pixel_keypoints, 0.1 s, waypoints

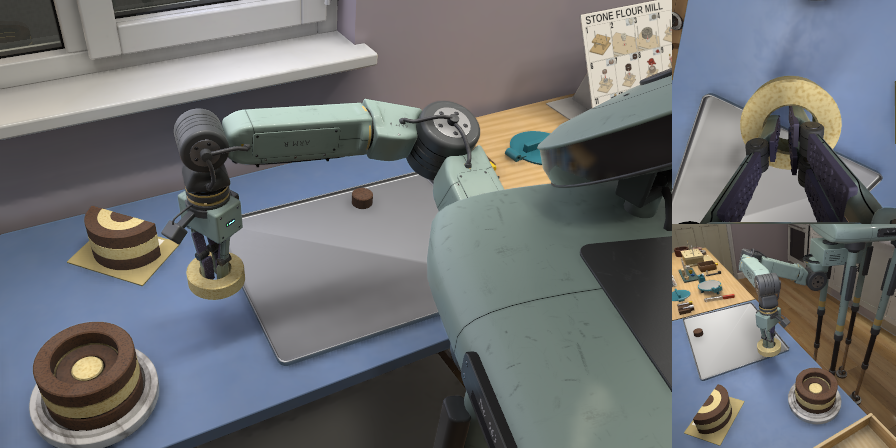R -190 75 1083, -1 78 63, -79 -39 47, 9. Base. Camera 872, 2 -78 -62

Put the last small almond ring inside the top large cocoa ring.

R329508450347604452332589455 B500500500
